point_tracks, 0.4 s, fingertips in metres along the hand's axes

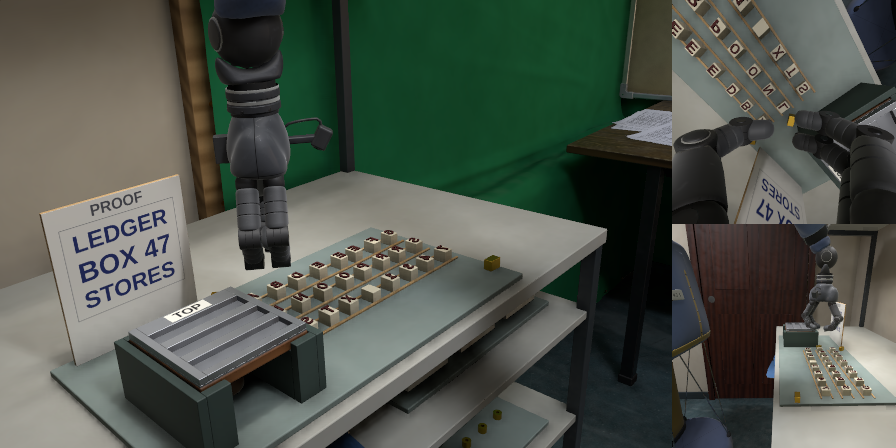R -80 38 780, 6 93 37, 7 36 -93, 22, tips 0 -23 158, 15 21 160, -15 21 160. Base. Camera 421, -5 -93 -37
0: (259.0, 159.6, 0.736)
1: (269.5, 247.6, 0.800)
2: (268.7, 261.8, 0.760)
3 thumb: (0.000, -0.023, 0.158)
4 index: (0.015, 0.021, 0.160)
5 middle: (-0.015, 0.021, 0.160)
base: (0.000, 0.000, 0.000)

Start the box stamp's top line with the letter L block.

0: (258.8, 175.8, 0.741)
1: (264.3, 262.6, 0.804)
2: (273.7, 276.1, 0.767)
4 index: (0.015, 0.022, 0.160)
5 middle: (-0.015, 0.022, 0.160)
